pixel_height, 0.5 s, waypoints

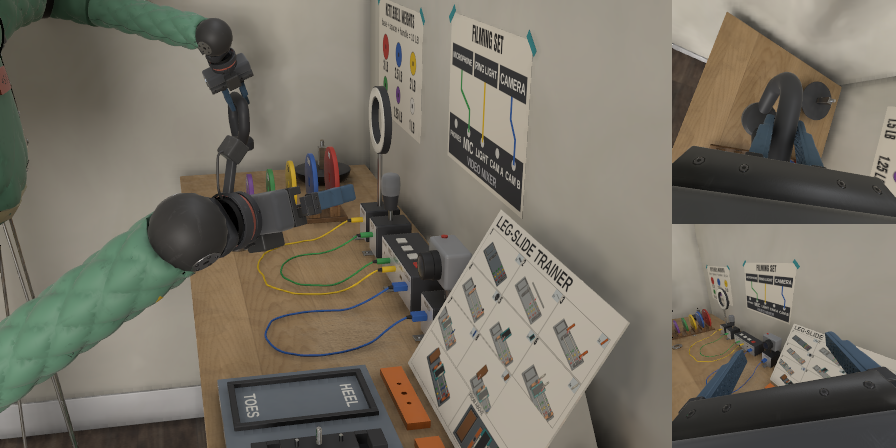R -36 365 1111, 64 7 76, 74 -31 -59, 110. L -249 480 2248, 19 85 49, 89 -36 28, 28. Base. Camera 738, 0 34 94, 100 1 0

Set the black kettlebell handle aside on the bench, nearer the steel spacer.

R309199373500500500500 L237103266501494498473 B500500500
